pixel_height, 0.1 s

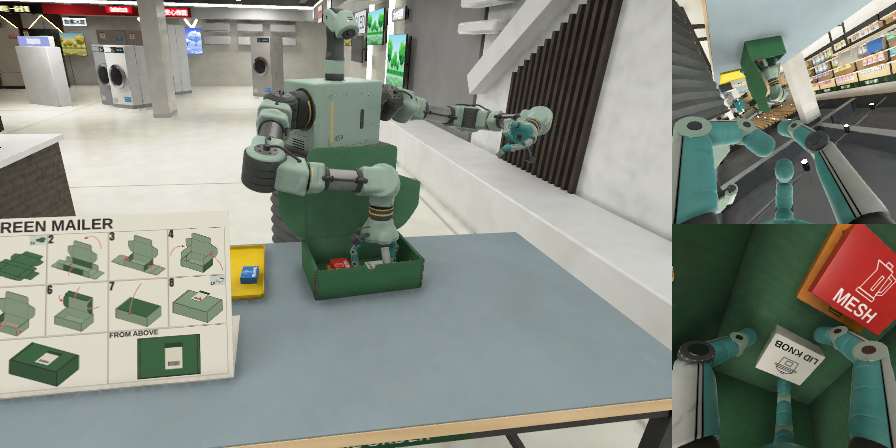R 116 535 968, 0 100 0, -24 0 97, 72, tips 0 -43 146, 39 22 146, -39 23 146. L 524 279 1285, -68 23 -70, 74 16 -66, 9, tips 0 0 147, 16 -10 108, -17 -9 108. Base. Camera 553, 1 39 92, 100 -2 0

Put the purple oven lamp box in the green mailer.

R377266027500500500499t500500500i499500500m501500500 L505146274500500500500i500500500m501500500 B500500500
